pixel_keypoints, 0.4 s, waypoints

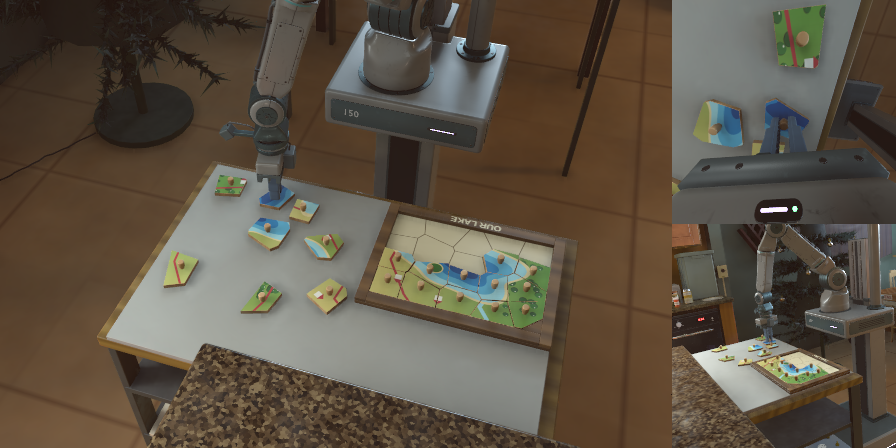R -125 -69 1515, 0 69 73, 10 -72 69, 11. Base. Camera 1864, 0 -69 -72

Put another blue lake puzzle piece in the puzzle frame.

R440365479443438483444428478 B500500500
